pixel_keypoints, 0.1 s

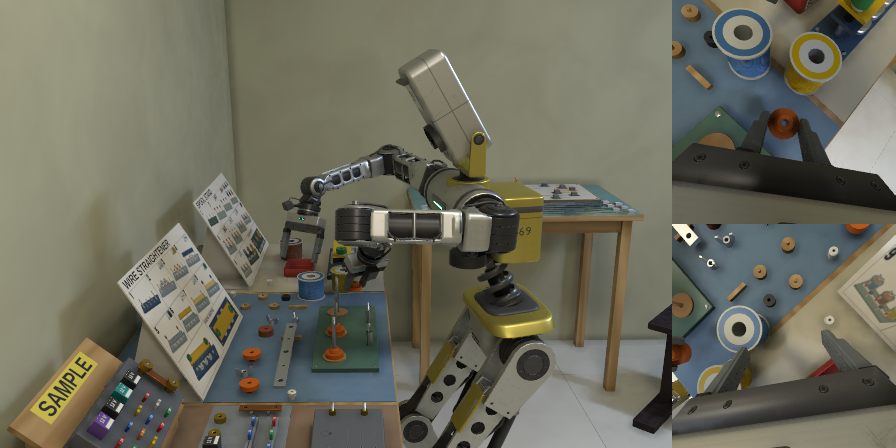R -109 94 1969, -20 97 -9, -85 -13 51, 100. L 52 165 1853, -27 65 71, 87 -16 47, 40. Base. Camera 733, -2 -96 -28

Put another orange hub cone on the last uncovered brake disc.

R470487500 L529526484522566484506571485 B500500500
